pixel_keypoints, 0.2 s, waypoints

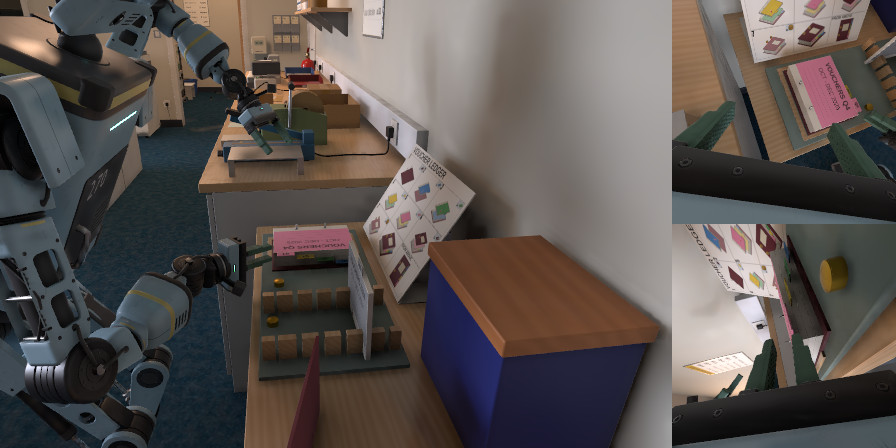R -172 72 1109, 71 -20 68, -7 93 35, 20. L -165 -227 1295, 59 80 9, -38 38 -84, 110. Base. Camera 591, 1 -91 -41

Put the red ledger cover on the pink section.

R387563493430529493430557496 L417329500
